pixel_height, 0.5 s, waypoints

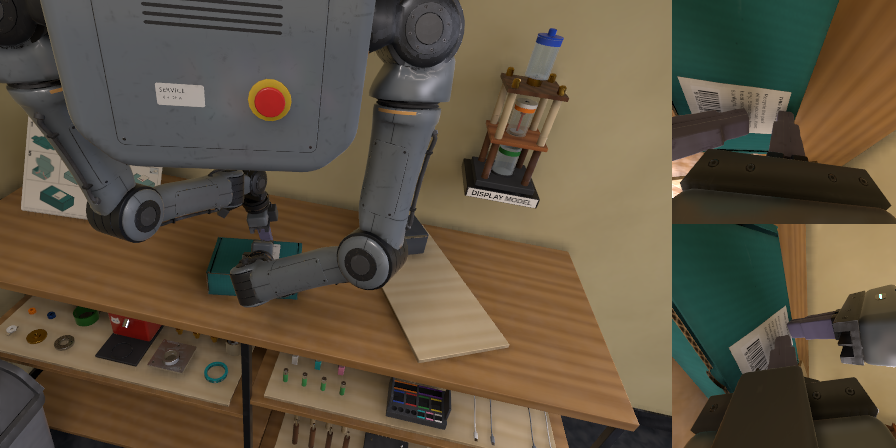R -109 742 911, -2 45 89, -1 -89 45, 0. L -112 745 967, 20 97 14, -5 -13 99, 0. Base. Camera 836, 6 57 82, 99 -10 0

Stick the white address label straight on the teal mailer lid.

R263263084499500500501 L266240088500500500500 B500500500
